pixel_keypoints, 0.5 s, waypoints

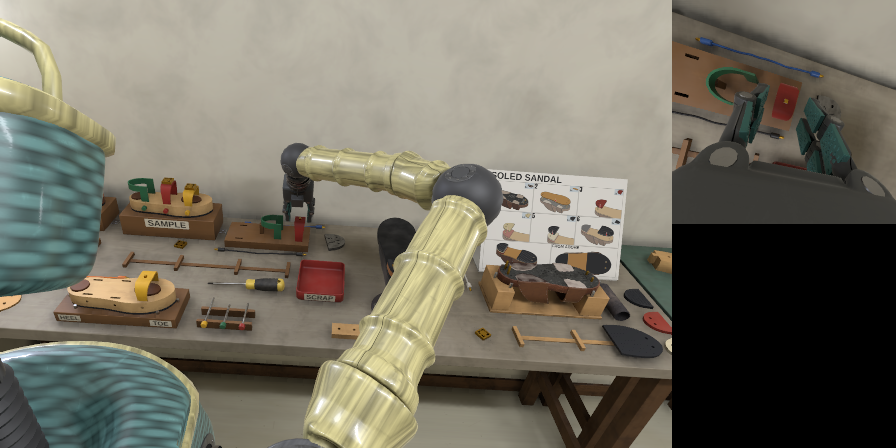R -108 -36 1285, -6 52 85, 100 6 3, 49. Base. Camera 787, 7 -84 -53

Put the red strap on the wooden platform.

R463458531453491529473493528 B500500500
